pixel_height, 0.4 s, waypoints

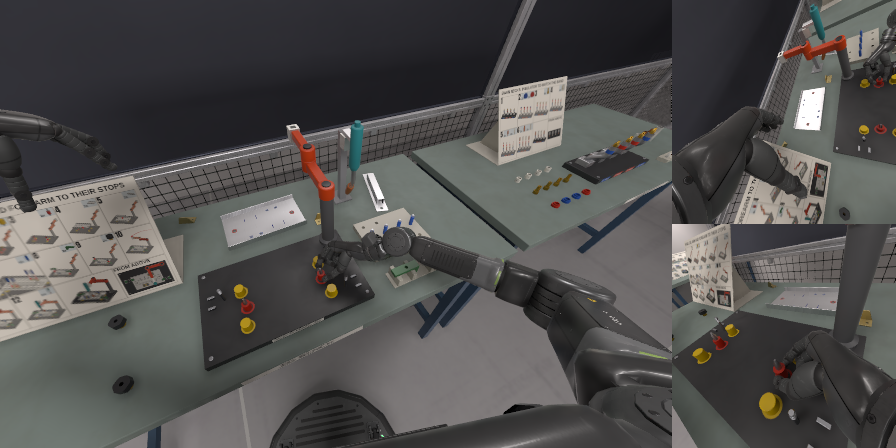R -33 571 345, -57 68 -47, -63 2 78, 4, tips 15 36 124, 15 65 124, 6 45 63, -10 43 56, -22 41 51. L -428 243 317, 0 100 0, -44 0 -90, 96, tips 15 12 123, 21 -106 124, 4 -106 125, -13 -107 122, -28 -104 102. Base. Head -9 47. Camera 614, 0 73 68, 100 0 0

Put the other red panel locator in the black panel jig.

R322275039520499475496t502512496i502489497m500500500r500499500l500500500 L069181371 B500500500
